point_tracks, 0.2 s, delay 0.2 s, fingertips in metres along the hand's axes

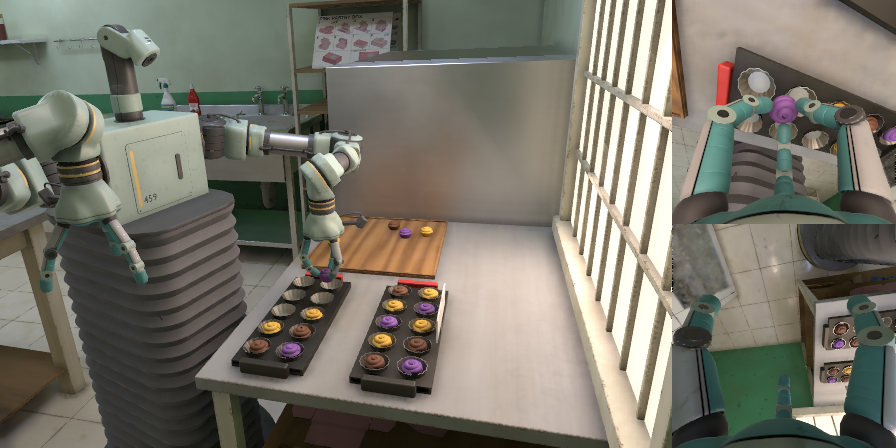R -381 73 837, 5 93 36, 81 -25 53, 142, tips 0 -82 147, 71 41 147, -71 41 147. L -23 110 1227, 5 93 35, 57 26 -78, 32, tips 0 24 146, 21 -11 146, -21 -11 146. Base. Camera 623, -5 -93 -35
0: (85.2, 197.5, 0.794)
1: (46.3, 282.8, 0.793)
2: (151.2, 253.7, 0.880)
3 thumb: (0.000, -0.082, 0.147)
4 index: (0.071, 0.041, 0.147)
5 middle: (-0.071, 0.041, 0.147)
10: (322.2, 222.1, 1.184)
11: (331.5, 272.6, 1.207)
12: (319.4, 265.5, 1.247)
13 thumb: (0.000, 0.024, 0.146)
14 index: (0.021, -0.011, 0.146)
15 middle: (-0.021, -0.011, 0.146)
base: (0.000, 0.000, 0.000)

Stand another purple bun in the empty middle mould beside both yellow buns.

0: (84.8, 197.8, 0.794)
1: (45.9, 283.1, 0.793)
2: (150.9, 254.0, 0.880)
10: (284.4, 235.7, 1.129)
11: (293.0, 287.2, 1.157)
12: (284.9, 281.5, 1.186)
13 thumb: (0.000, 0.022, 0.145)
14 index: (0.019, -0.010, 0.145)
15 middle: (-0.019, -0.010, 0.145)
